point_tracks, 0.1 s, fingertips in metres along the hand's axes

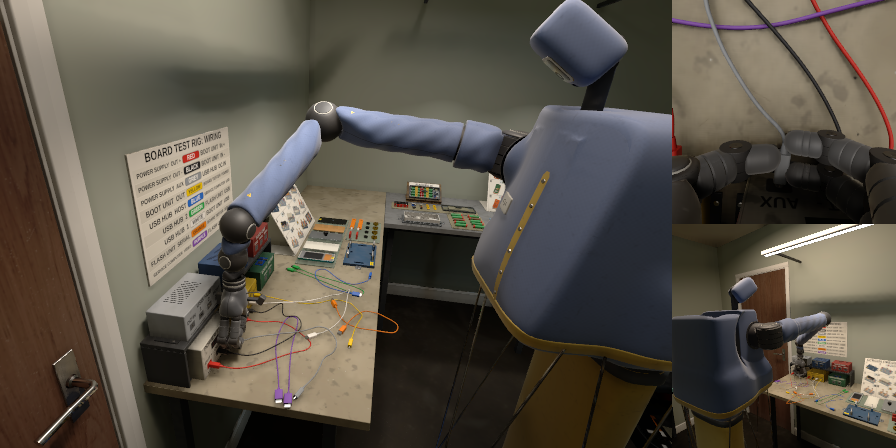R -286 337 1013, -6 94 32, -8 32 -94, 3, tips 0 -14 158, 15 9 159, -15 12 160. Base. Camera 739, 5 -92 -38
0: (234.1, 303.8, 0.974)
1: (236.9, 337.5, 1.023)
2: (234.2, 342.6, 1.002)
3 thumb: (0.000, -0.014, 0.158)
4 index: (0.015, 0.009, 0.159)
5 middle: (-0.015, 0.012, 0.160)
base: (0.000, 0.000, 0.000)

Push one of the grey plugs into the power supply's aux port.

0: (232.7, 303.2, 0.973)
1: (235.0, 337.1, 1.022)
2: (232.6, 341.5, 1.003)
3 thumb: (0.000, 0.002, 0.147)
4 index: (0.015, -0.002, 0.152)
5 middle: (-0.015, -0.002, 0.152)
